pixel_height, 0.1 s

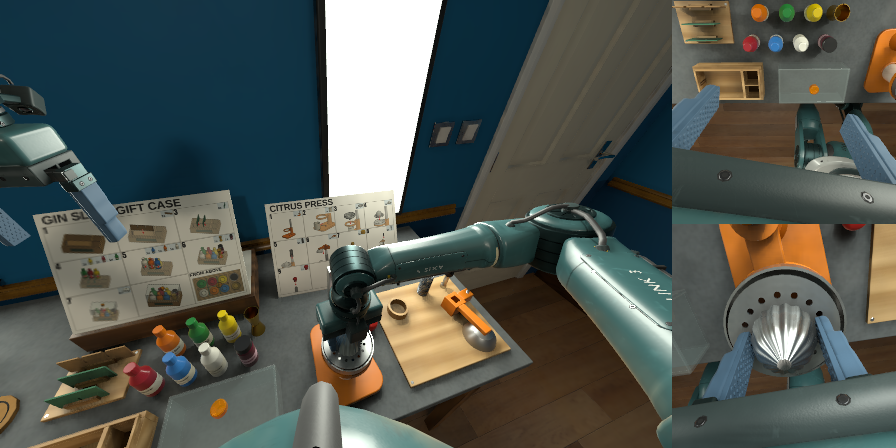R 24 467 226, 0 100 1, 94 0 34, 55. L -338 175 215, 0 100 1, 100 0 6, 110. Base. Camera 618, 0 60 80, 100 0 0

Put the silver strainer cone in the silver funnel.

R346339144500500500490 B500500500
